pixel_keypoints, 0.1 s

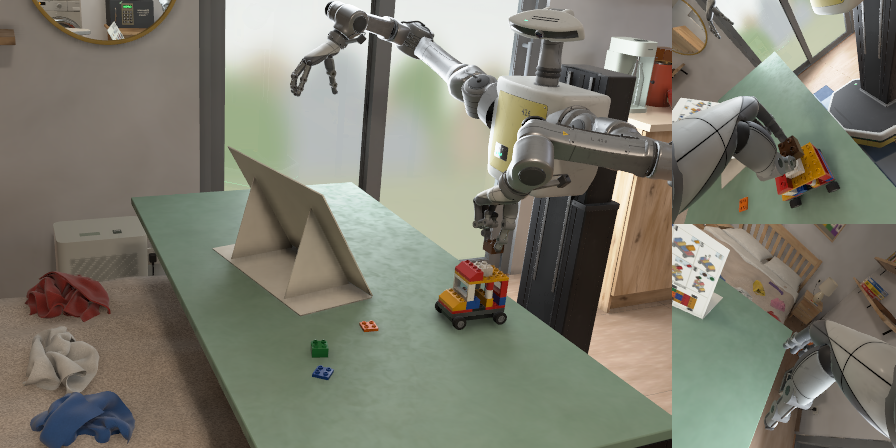R -57 -394 2284, -6 94 34, -92 8 -38, 104, tips 9 -10 133, 25 112 135, 6 113 135, -11 113 131. L 332 38 1628, -6 94 34, 40 34 -85, 13, tips 15 -31 134, 16 -72 135, 7 -48 67, -11 -46 60. Base. Camera 749, 6 -94 -34

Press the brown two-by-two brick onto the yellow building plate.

R482240500499300500460301500t500500500i500500500m500500500r500500500 L663452508657535512653530505t501469488i505530488m500500500r500501501 B500500500
